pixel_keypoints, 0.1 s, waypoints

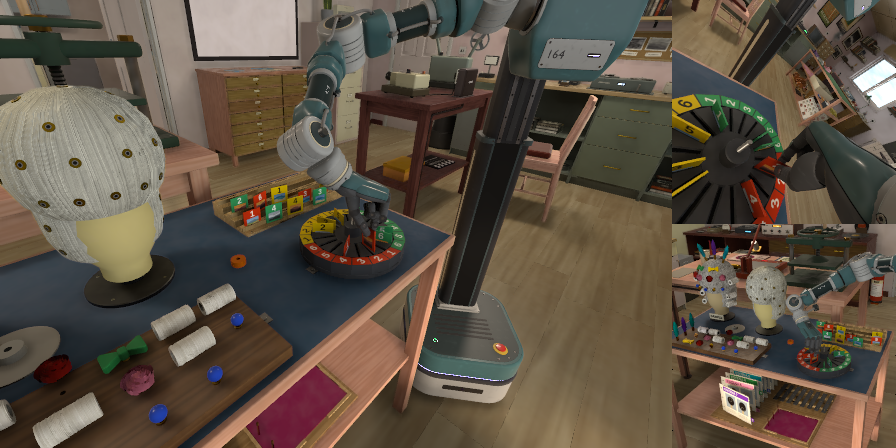R 67 11 645, 13 89 44, 94 -25 25, 0, tips 15 41 124, 16 54 126, 6 45 63, -10 43 56, -22 42 51. Base. Camera 414, 4 -87 -50

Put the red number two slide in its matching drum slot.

R527426505527512506535508506t501510497i502489496m500499501r500500500l501499500 B500500500
